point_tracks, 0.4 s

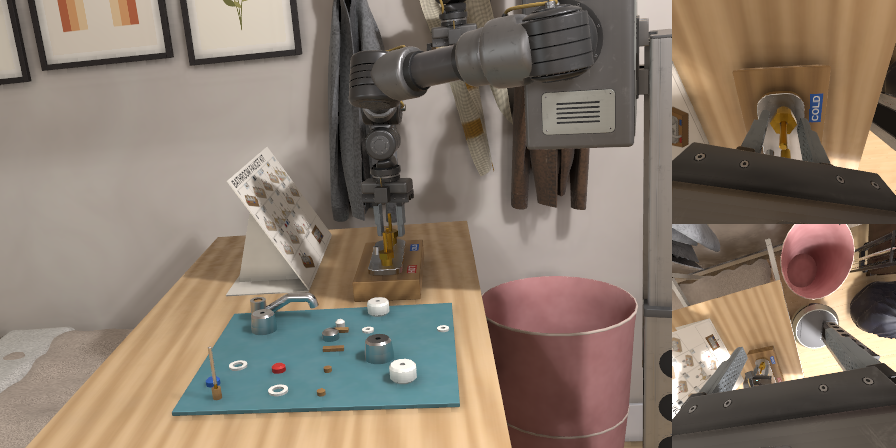R 306 -378 1888, 11 96 26, 98 -6 -16, 110. L 128 15 1740, 11 96 26, 91 1 -42, 40. Base. Camera 575, -10 -96 -26
0: (452.9, 24.7, 1.856)
1: (430.1, 76.0, 1.898)
2: (482.1, 71.1, 1.877)
10: (385.5, 179.3, 1.708)
11: (402.1, 229.8, 1.727)
12: (378.0, 229.3, 1.752)
base: (0.000, 0.000, 0.000)

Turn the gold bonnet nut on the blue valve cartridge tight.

0: (452.8, 24.7, 1.856)
1: (430.0, 76.1, 1.898)
2: (482.1, 71.1, 1.877)
10: (385.4, 179.3, 1.709)
11: (400.6, 226.7, 1.754)
12: (379.3, 232.5, 1.726)
